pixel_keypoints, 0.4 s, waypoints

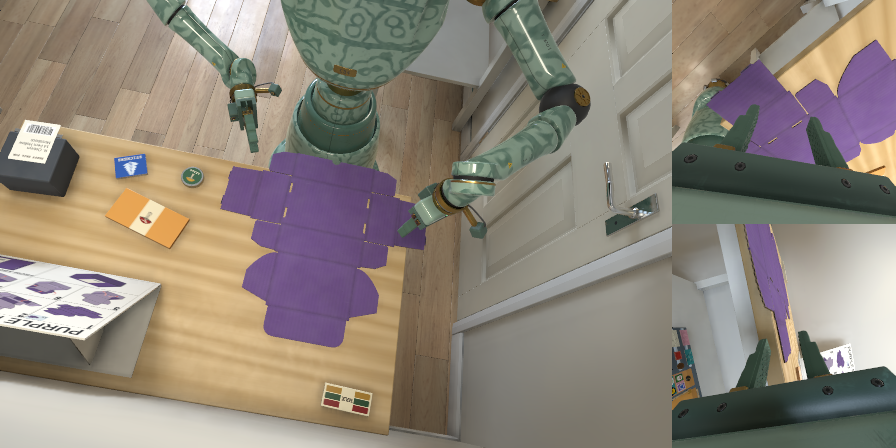R -205 -201 1069, 24 93 -29, 13 -33 -94, 36. L 174 4 949, -35 40 85, -80 35 -49, 60. Base. Camera 948, 13 -38 -92

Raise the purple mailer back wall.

R431336515441403512441386513 L618473486568507489589475489 B500500500
